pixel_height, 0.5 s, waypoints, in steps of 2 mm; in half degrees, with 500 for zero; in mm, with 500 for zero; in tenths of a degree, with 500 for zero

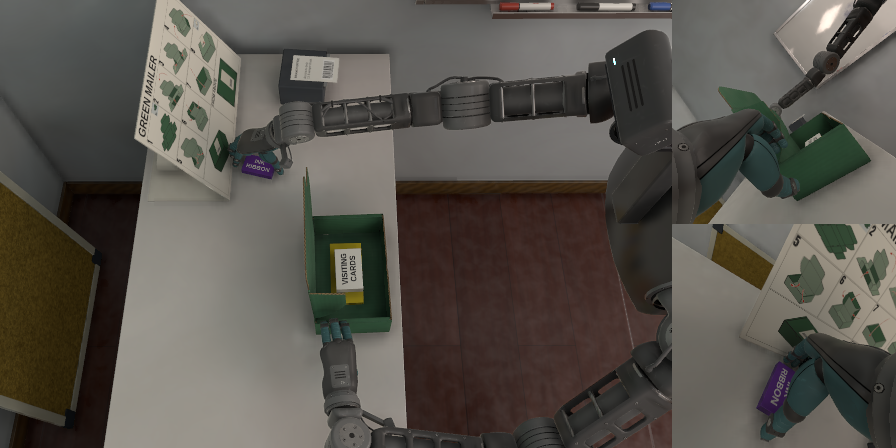R -188 1352 821, 0 100 1, -97 0 25, 96, tips 15 -9 124, 21 102 126, 4 102 125, -12 103 122. L 7 1274 370, -9 77 63, 7 64 -77, 49, tips 15 -15 124, 21 -79 125, 4 -79 125, -13 -80 122. Base. Camera 2147, 0 90 44, 100 0 0

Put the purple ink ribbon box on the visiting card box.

R256165398500500500482t500511501i500493500m500491500r500491500 L340341437500500500501t500500500i500500500m500500499r500500500 B500500500
